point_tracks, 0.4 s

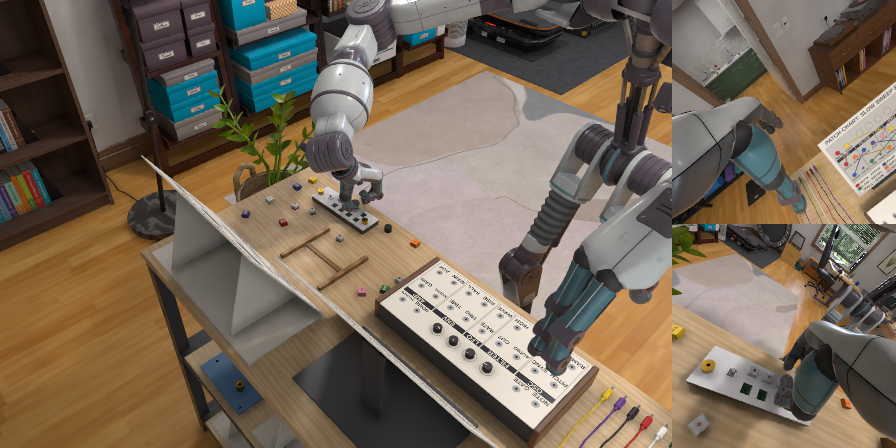R 64 -44 1433, -1 76 65, 79 -39 47, 2, tips 25 43 128, 26 76 135, 9 54 93. L 268 97 576, 1 75 66, 86 -35 38, 119, tips 22 14 152, 30 -130 154, 6 -130 154. Base. Camera 936, -1 -75 -66
0: (361.6, 167.3, 1.355)
1: (356.5, 207.6, 1.428)
2: (363.2, 204.3, 1.438)
3: (0.025, 0.043, 0.128)
4: (0.026, 0.076, 0.135)
5: (0.009, 0.054, 0.093)
10: (635.7, 230.6, 0.496)
11: (639.4, 290.5, 0.602)
12: (547.5, 346.1, 0.549)
13: (0.022, 0.014, 0.152)
14: (0.030, -0.130, 0.154)
15: (0.006, -0.130, 0.154)
base: (0.000, 0.000, 0.000)

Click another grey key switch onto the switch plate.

0: (351.3, 160.6, 1.346)
1: (345.2, 201.7, 1.419)
2: (356.3, 197.4, 1.431)
3: (0.023, 0.032, 0.139)
4: (0.026, 0.078, 0.135)
5: (0.009, 0.055, 0.092)
10: (634.8, 228.6, 0.495)
11: (638.6, 289.2, 0.601)
12: (546.5, 344.6, 0.548)
